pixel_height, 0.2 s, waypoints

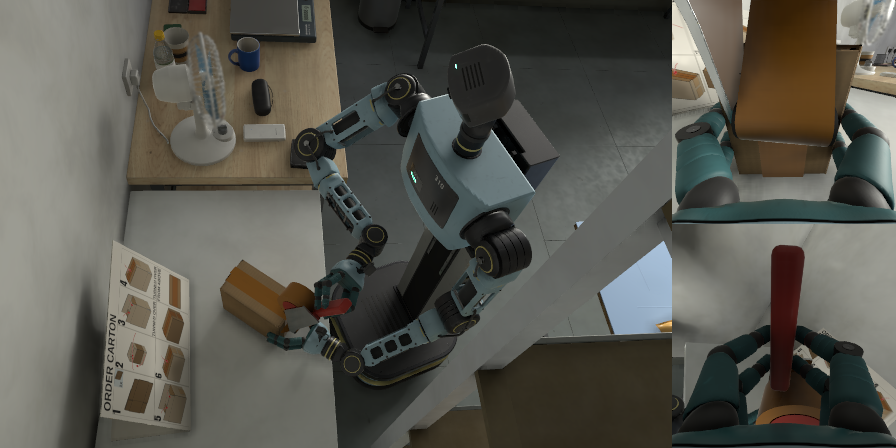R 103 1196 490, -52 0 -85, -72 -54 44, 15, tips 19 -15 130, 19 15 130, -19 13 129, -19 -18 131. L 7 1429 548, -86 0 51, 51 0 86, 106, tips 19 60 131, 19 -62 131, -19 -62 131, -19 60 131. Base. Camera 1489, 9 85 51, 99 -10 0

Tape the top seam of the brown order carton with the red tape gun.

R322300317491501486485t500530483i499457468m499460467r499547463 L283319060500500500485t500487503i500519504m500520504r500483503 B500500500
